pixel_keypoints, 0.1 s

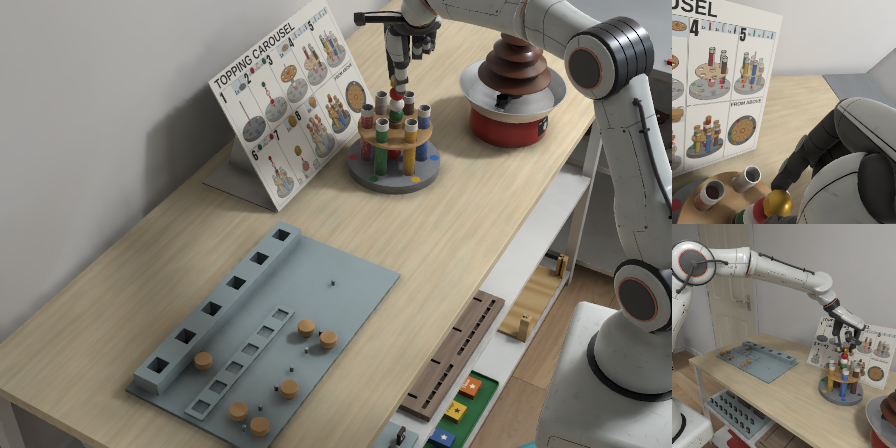R 123 -292 1969, 0 76 65, -8 -65 76, 11, tips 18 44 177, 25 89 179, 9 63 99, -14 59 88, -31 58 80. Base. Camera 1290, 0 -76 -66

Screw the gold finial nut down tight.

R562203500561286502560278498t503500499i496500499m500500500l500500500 B500500500
